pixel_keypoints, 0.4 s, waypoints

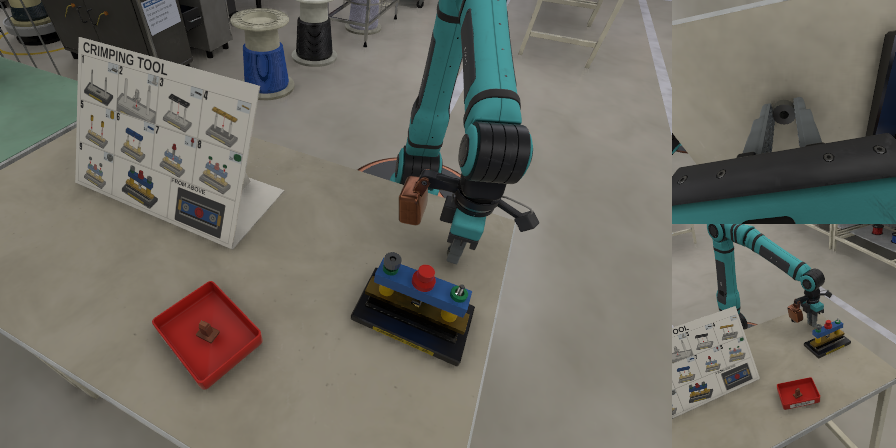R 225 50 711, -2 69 73, -38 67 -64, 24. Base. Camera 564, 3 -69 -73

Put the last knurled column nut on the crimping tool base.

R645440430621511428627523448 B500500500
